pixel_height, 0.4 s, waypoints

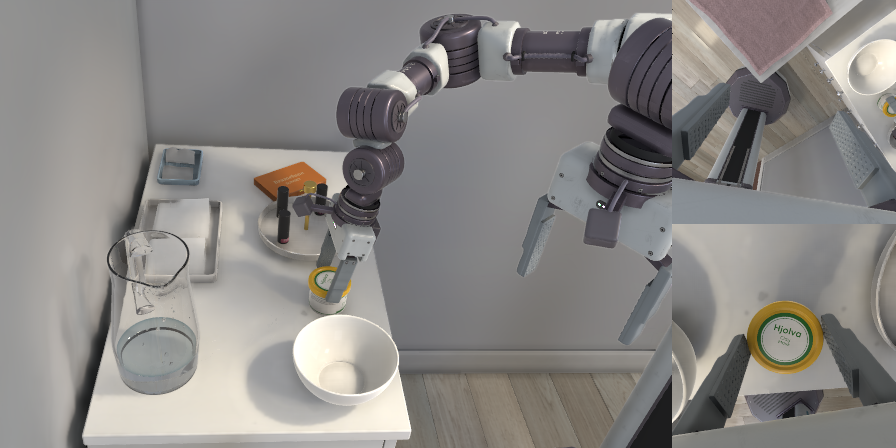R 61 719 795, -20 98 -4, -20 0 98, 71. L 278 409 461, 0 100 0, -67 0 74, 104. Camera 771, 6 60 80, 99 -10 0

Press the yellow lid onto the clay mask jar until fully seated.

R327280051500500499515 L577293363
